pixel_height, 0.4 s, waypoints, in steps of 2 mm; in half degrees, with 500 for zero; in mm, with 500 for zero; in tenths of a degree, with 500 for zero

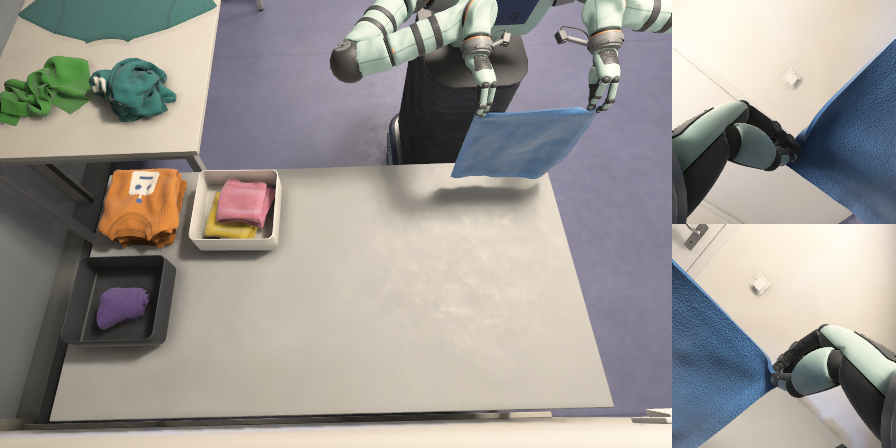R 297 724 610, 1 88 -47, 2 -47 -88, 0, tips 12 37 103, 17 47 105, 4 47 104. L 544 724 617, 1 88 -47, -3 47 88, 0, tips 11 -36 104, 19 -38 104, 2 -47 106. Base. Camera 1797, -3 91 42, 100 3 0

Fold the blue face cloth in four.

R479110536500500500500t502511496i499490496m500496498 L593105536500500500500t503484493i498507497m501508496 B500500500
